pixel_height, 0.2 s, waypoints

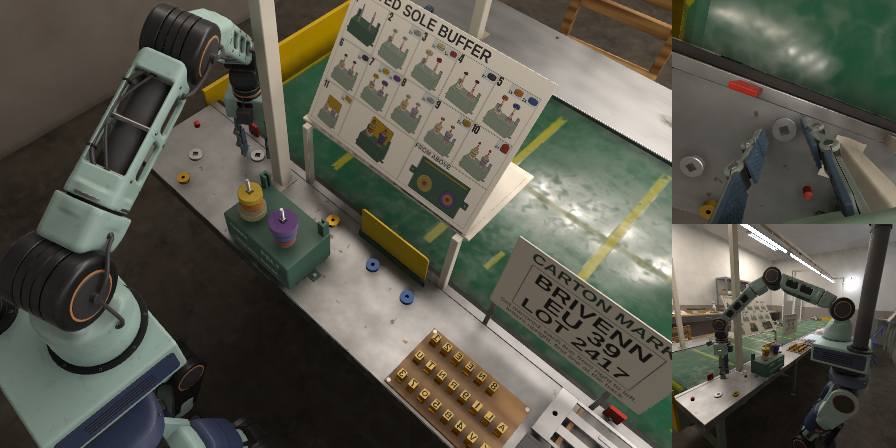R -191 1027 931, -1 100 0, 99 1 -17, 49. Base. Camera 1060, 0 82 57, 100 0 0

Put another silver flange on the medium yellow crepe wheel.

R256148029501500500500 B501499500
